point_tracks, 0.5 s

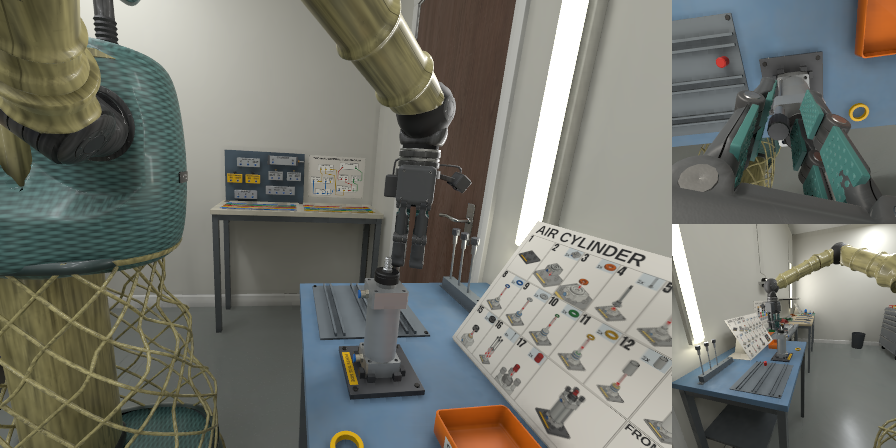R 123 49 523, -6 97 22, -27 20 -94, 26. Base. Camera 376, 6 -97 -22
0: (415.4, 181.4, 0.497)
1: (407.7, 248.2, 0.545)
2: (406.5, 255.8, 0.502)
base: (0.000, 0.000, 0.000)

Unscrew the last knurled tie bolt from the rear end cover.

0: (414.1, 181.3, 0.488)
1: (411.1, 251.3, 0.526)
2: (400.3, 254.6, 0.504)
